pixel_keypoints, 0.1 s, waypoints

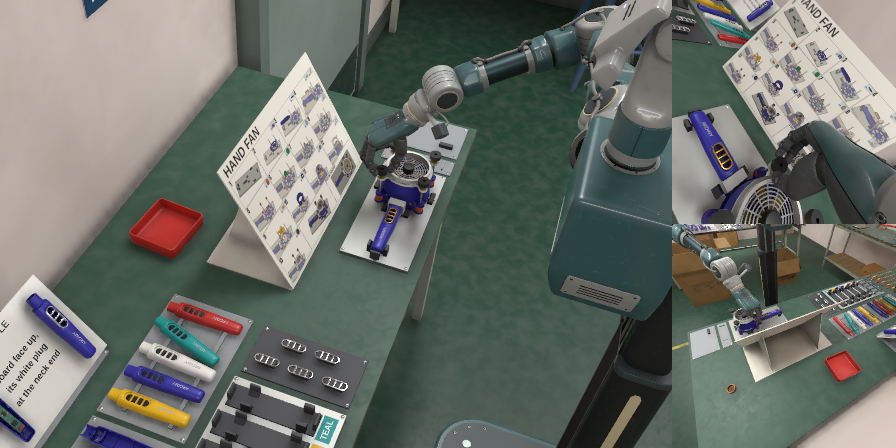R 101 -121 1667, -4 69 72, -100 3 -9, 17, tips 15 31 124, 24 64 125, 5 62 125, -10 42 56, -22 41 51. Base. Camera 1963, 5 -69 -72

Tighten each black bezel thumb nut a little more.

R551349500550415499540413501t502513496i498492497m500494498r499501499l501499501 B501501500
